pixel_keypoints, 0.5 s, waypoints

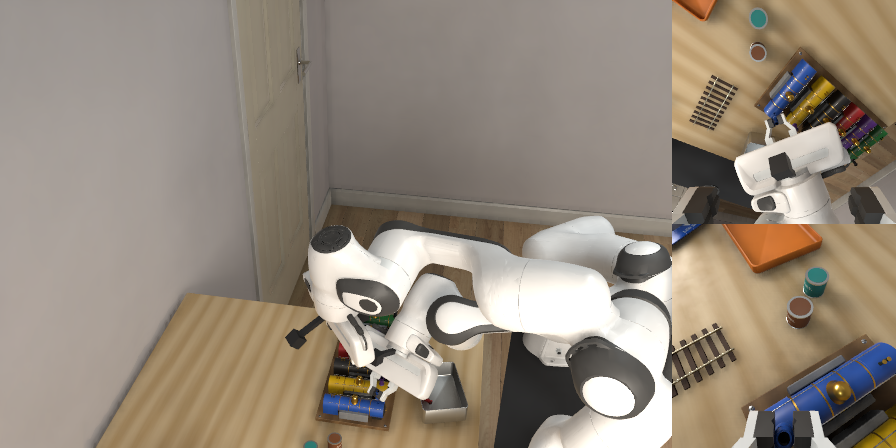R 91 363 1551, -49 87 -9, -75 -36 55, 11. L 13 223 1390, 8 71 70, -46 -60 65, 80. Camera 1248, -2 -83 -56

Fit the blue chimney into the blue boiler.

R567682504544758506536751502 L501612500
